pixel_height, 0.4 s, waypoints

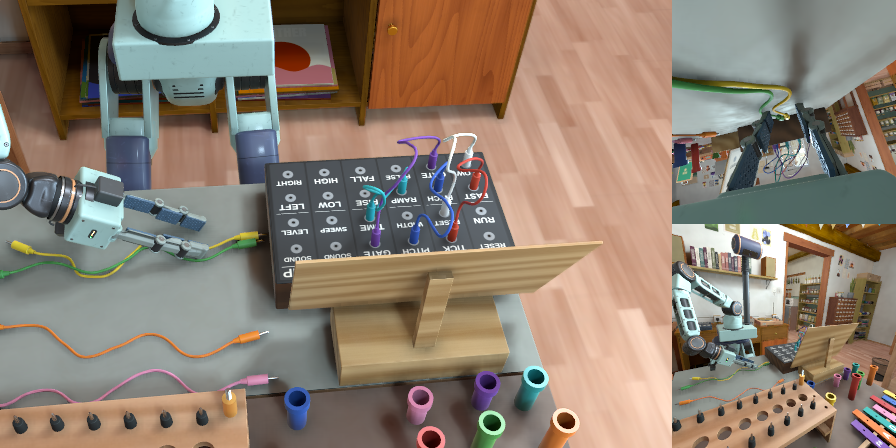R -175 911 748, 84 53 15, -18 0 98, 42. Base. Camera 933, 4 76 65, 100 -5 0

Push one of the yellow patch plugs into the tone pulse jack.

R209239022500500500501 B500500500
